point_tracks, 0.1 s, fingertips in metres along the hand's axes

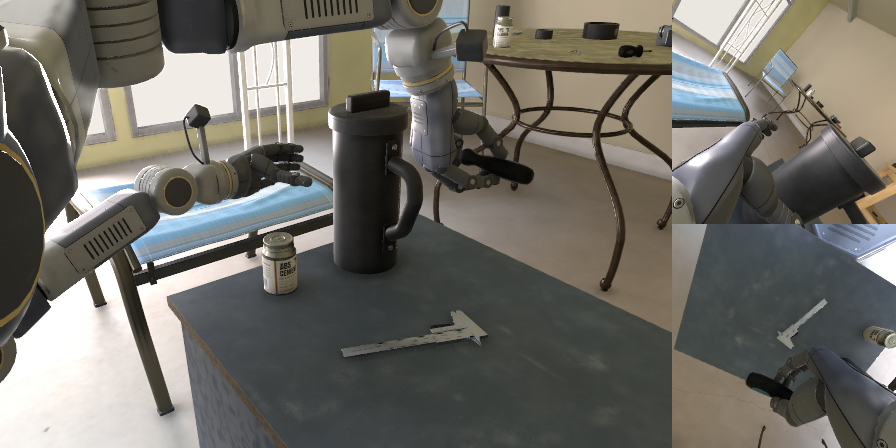R 195 -75 682, 81 28 51, -42 89 18, 16, tips 17 30 124, 26 61 126, 8 61 125, -10 43 56, -22 42 51. L -47 -95 887, 98 6 18, 14 41 -90, 96, tips 15 31 112, 21 -124 112, 4 -124 114, -13 -125 110, -29 -121 88. Camera 467, 0 -91 -42
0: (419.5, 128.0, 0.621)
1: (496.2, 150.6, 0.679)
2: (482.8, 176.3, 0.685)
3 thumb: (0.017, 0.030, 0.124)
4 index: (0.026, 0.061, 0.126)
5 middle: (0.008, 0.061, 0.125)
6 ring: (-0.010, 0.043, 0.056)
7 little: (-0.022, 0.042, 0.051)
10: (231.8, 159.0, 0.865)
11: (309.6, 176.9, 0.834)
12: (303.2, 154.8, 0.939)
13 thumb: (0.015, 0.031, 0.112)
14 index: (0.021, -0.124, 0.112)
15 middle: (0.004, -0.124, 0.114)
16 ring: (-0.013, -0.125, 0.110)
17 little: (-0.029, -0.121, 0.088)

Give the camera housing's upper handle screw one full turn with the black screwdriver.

0: (419.6, 128.0, 0.621)
1: (493.4, 156.2, 0.680)
2: (485.8, 170.8, 0.684)
3 thumb: (0.019, 0.062, 0.110)
4 index: (0.021, 0.044, 0.118)
5 middle: (0.006, 0.044, 0.117)
6 ring: (-0.011, 0.042, 0.056)
7 little: (-0.021, 0.041, 0.051)
10: (223.0, 159.5, 0.863)
11: (300.6, 177.5, 0.832)
12: (295.4, 155.2, 0.937)
14 index: (0.021, -0.123, 0.113)
15 middle: (0.004, -0.125, 0.114)
